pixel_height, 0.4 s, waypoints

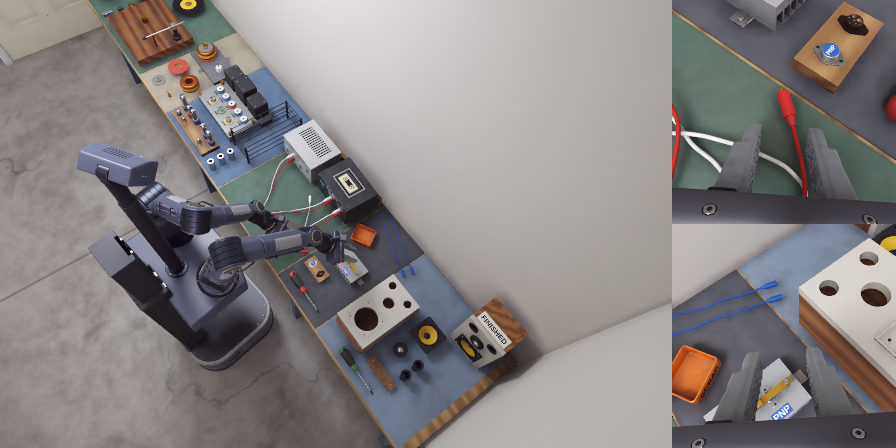R 127 1524 637, 71 70 1, 1 0 -100, 34. L -110 1723 775, 65 72 -25, -37 1 -93, 34. Base. Camera 1779, 4 89 45, 100 -4 0

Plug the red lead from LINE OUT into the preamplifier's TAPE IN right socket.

R352254254 L294243052499485499496 B500500500
